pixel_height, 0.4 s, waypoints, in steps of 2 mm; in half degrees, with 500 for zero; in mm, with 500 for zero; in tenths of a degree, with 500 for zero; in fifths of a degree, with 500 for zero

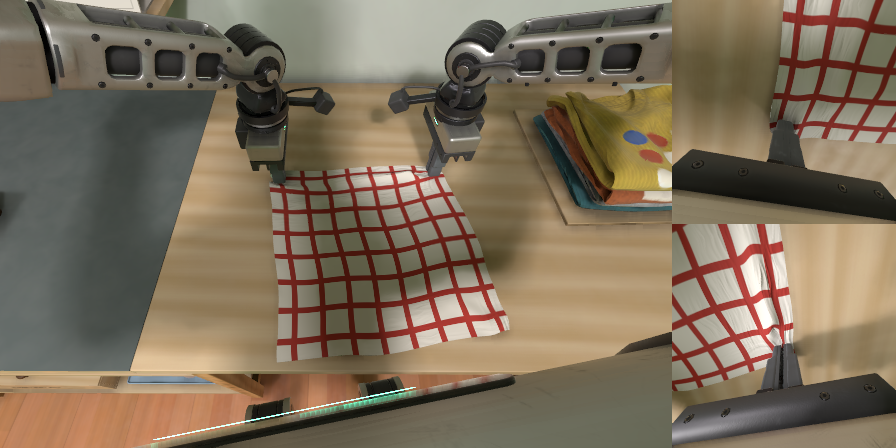R 175 442 396, 0 100 0, -12 0 99, 2. L -99 435 372, 0 100 -1, 2 -1 -100, 0. Base. Head -10 58. Camera 1256, 0 85 53, 100 0 0

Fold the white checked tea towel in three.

R433168404500500500501 L279174410500499501500 B499500500
